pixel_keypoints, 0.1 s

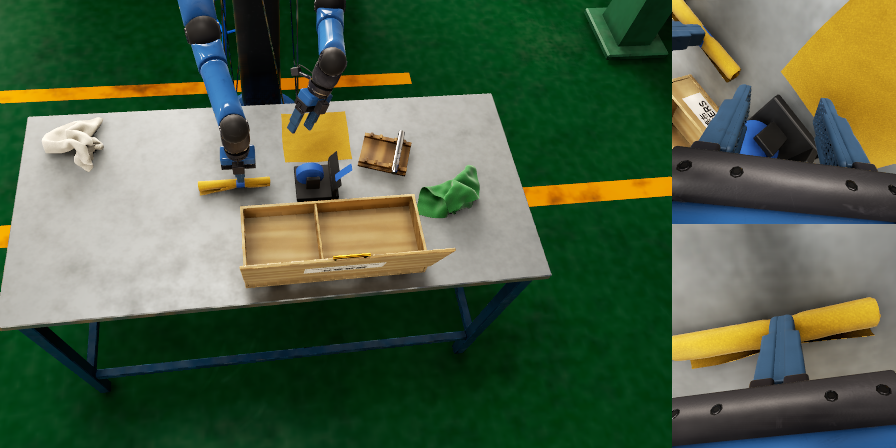R -280 -139 1670, -8 48 87, 99 -6 12, 0. L -104 -287 1673, -43 68 60, 64 -25 73, 60. Base. Camera 2312, 8 -48 -88

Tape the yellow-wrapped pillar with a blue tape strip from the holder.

R401396500401432500408432500 L480304500473350500454356500 B500500500
